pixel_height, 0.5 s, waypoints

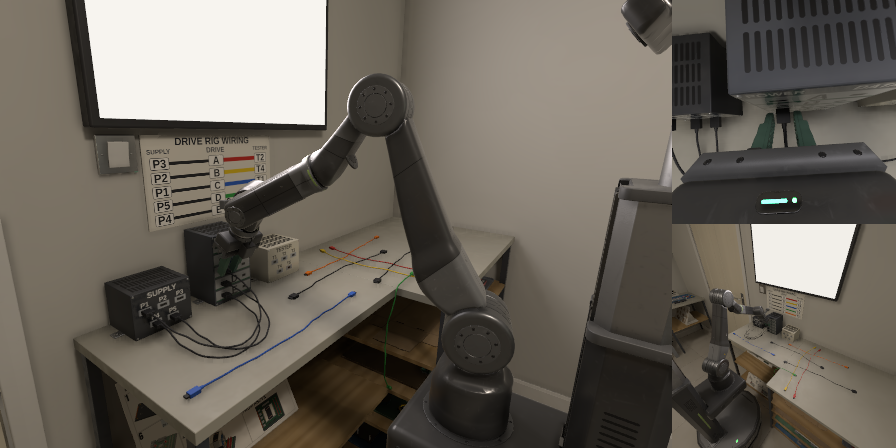R -272 356 908, -40 87 28, 58 0 82, 27. Base. Camera 459, 0 25 97, 100 -2 0

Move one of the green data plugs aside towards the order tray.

R247261119500513500500
